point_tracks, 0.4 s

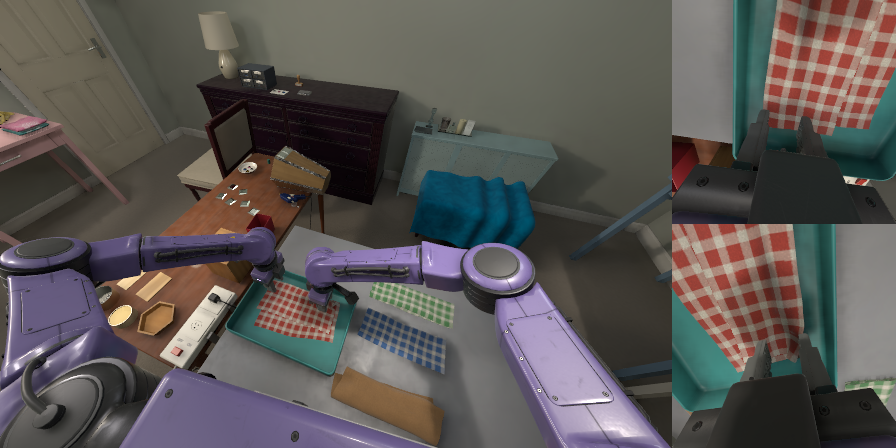R -34 238 688, 0 66 75, 35 -70 62, 35. L -198 191 730, 0 66 75, -35 70 -62, 34. Base. Camera 729, 0 -66 -75
0: (322.4, 282.4, 0.598)
1: (320.5, 308.8, 0.671)
2: (327.3, 292.6, 0.705)
10: (265.6, 262.0, 0.641)
11: (269.7, 289.0, 0.714)
12: (278.4, 274.6, 0.747)
base: (0.000, 0.000, 0.000)

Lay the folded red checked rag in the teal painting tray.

0: (322.3, 285.9, 0.610)
1: (320.6, 311.0, 0.684)
2: (327.0, 295.8, 0.716)
10: (266.7, 265.3, 0.652)
11: (271.0, 290.9, 0.727)
12: (279.0, 277.3, 0.758)
